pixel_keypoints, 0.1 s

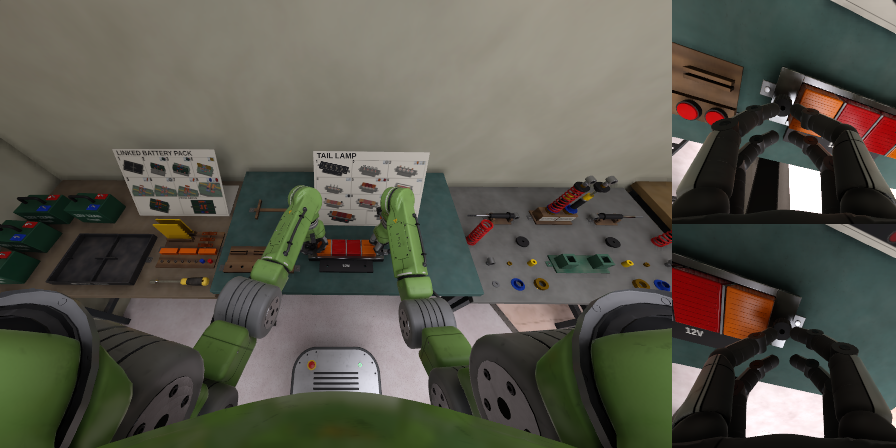R 174 86 842, 2 59 81, 95 -27 18, 13, tips 18 -14 147, 18 15 147, -18 14 147, -18 -14 146. L -82 84 843, 1 59 81, 96 -24 16, 11, tips 18 14 147, 18 -13 147, -18 -13 146, -18 13 147. Base. Head 0 57. Camera 823, 0 -54 -84

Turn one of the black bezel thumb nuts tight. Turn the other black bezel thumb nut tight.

R552508508541539505552533509t500500500i500500500m500500500r500499500 L473507508482532509471537506t500500500i500499500m500500500r500500500 B500500500 E500499
